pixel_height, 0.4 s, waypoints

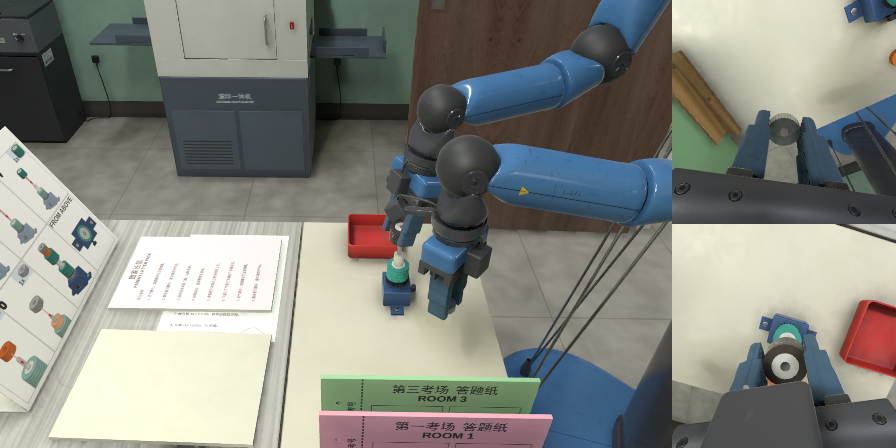R 110 592 774, -23 97 -11, -43 0 90, 39. L 159 574 586, 0 100 0, 64 0 77, 29. Base. Camera 746, 0 60 80, 100 0 0

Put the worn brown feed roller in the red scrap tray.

R397210182500507500490 L445300172500500500471 B500500500
